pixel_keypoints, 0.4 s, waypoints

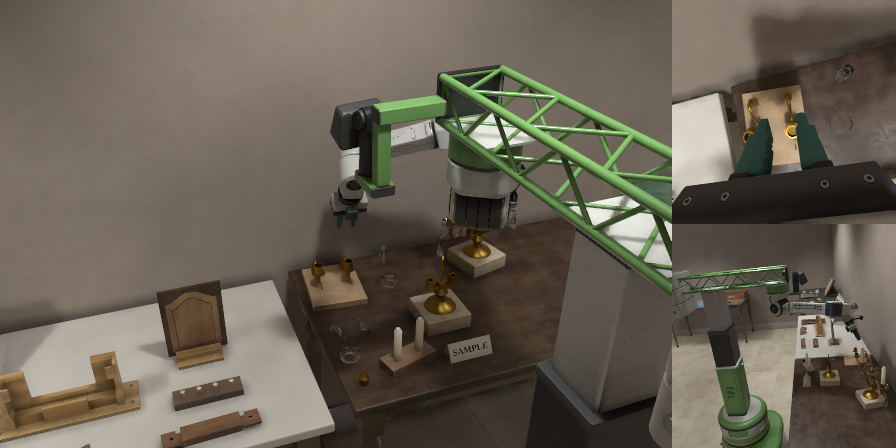R 27 -6 1909, -9 55 83, 97 -14 19, 30. Base. Camera 1947, -3 -87 -49

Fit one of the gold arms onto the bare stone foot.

R480500542469533541486529540 B500500500
